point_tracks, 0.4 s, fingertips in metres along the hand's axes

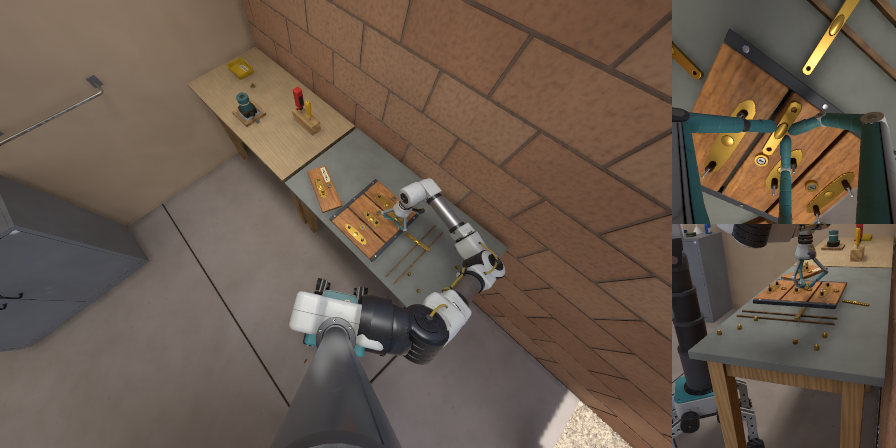R 303 -11 1163, 1 36 93, -67 69 -26, 14, tips 0 -17 166, 9 8 166, -9 8 166. Base. Camera 1124, -1 -36 -93
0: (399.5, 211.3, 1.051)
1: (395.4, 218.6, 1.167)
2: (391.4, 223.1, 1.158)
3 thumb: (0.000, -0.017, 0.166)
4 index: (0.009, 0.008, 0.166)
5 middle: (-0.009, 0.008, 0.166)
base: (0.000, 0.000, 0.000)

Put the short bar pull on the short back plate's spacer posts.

0: (377.4, 207.3, 1.055)
1: (374.8, 216.0, 1.170)
2: (372.2, 218.4, 1.165)
3 thumb: (0.000, -0.009, 0.162)
4 index: (0.008, 0.002, 0.163)
5 middle: (-0.008, 0.002, 0.164)
